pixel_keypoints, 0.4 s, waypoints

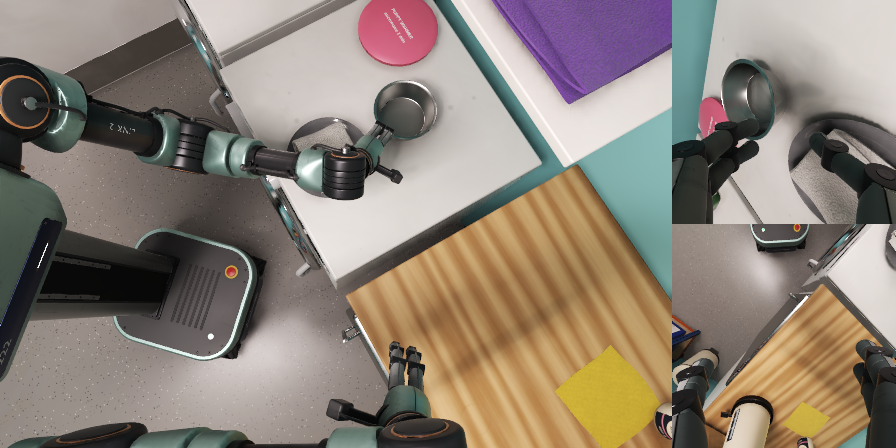R 71 238 578, 0 18 98, 27 -95 17, 126, tips 0 -75 146, 12 74 147, -12 74 147. L 86 -163 946, 31 -35 89, -42 78 45, 46, tips 0 32 145, 12 -31 147, -12 -31 147. Camera 1023, 0 -18 -98

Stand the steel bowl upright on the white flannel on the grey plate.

R567812500539855500567689500 L529393528537391521549361528t500492500i500509500m500509500
